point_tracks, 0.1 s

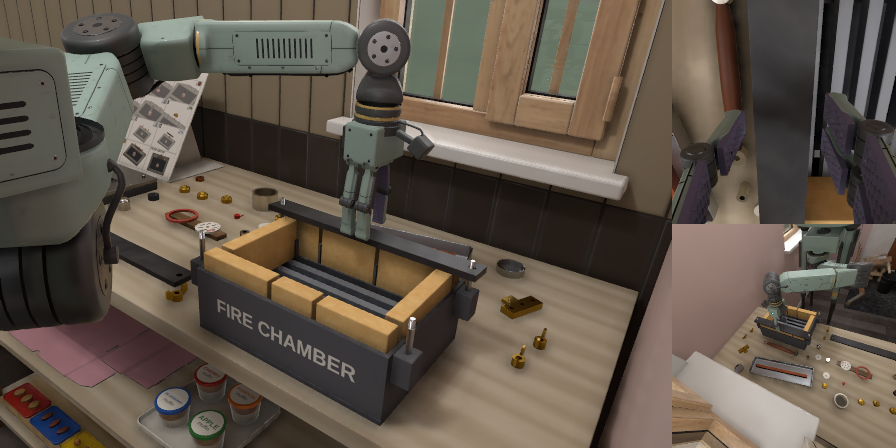R 48 -8 775, -6 91 41, -57 30 -76, 56. Base. Camera 463, 6 -91 -41
0: (374.4, 139.3, 0.726)
1: (379.9, 210.2, 0.804)
2: (353.3, 225.0, 0.746)
base: (0.000, 0.000, 0.000)

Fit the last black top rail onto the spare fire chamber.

0: (365.9, 113.0, 0.716)
1: (373.3, 186.9, 0.796)
2: (343.5, 201.2, 0.734)
